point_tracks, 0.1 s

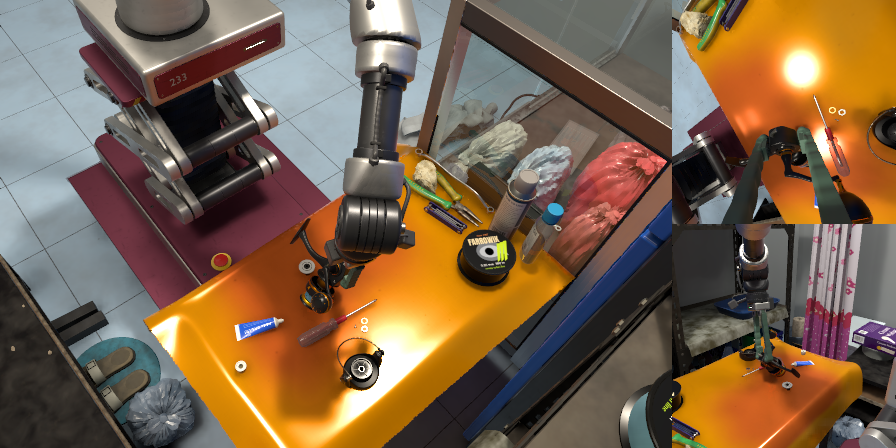R 13 74 947, -11 28 95, 33 92 -23, 42. Camera 909, 4 -58 -82
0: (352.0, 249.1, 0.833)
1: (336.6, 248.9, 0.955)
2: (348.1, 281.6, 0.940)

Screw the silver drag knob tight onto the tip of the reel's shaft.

0: (340.6, 257.0, 0.824)
1: (332.3, 253.4, 0.946)
2: (342.9, 281.0, 0.936)
